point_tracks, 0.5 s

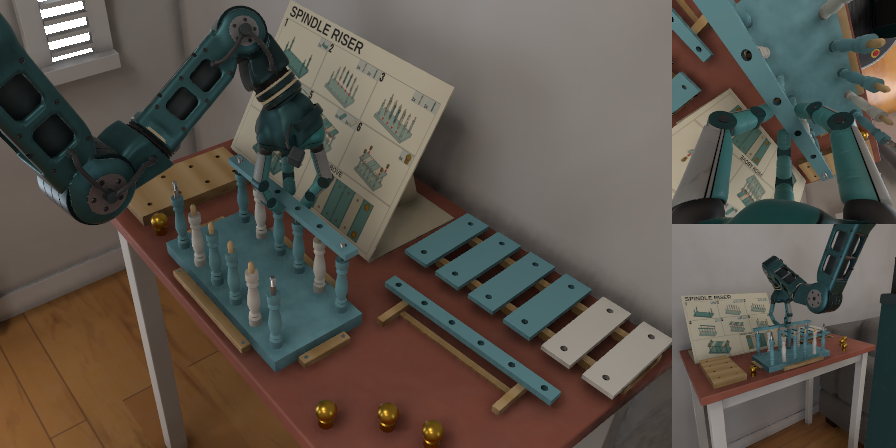R -65 -40 1050, -2 81 59, -93 -23 29, 30, tips 0 -23 153, 20 12 155, -20 12 151. Base. Camera 763, 1 -78 -62
0: (288.5, 121.8, 0.979)
1: (305.7, 199.2, 1.043)
2: (274.5, 191.6, 1.057)
3: (0.000, -0.023, 0.153)
4: (0.020, 0.012, 0.155)
5: (-0.020, 0.012, 0.151)
base: (0.000, 0.000, 0.000)

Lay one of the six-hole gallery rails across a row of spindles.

0: (288.1, 122.9, 0.980)
1: (300.6, 199.1, 1.046)
2: (278.6, 193.7, 1.056)
3: (0.000, -0.021, 0.153)
4: (0.014, 0.008, 0.153)
5: (-0.018, 0.010, 0.151)
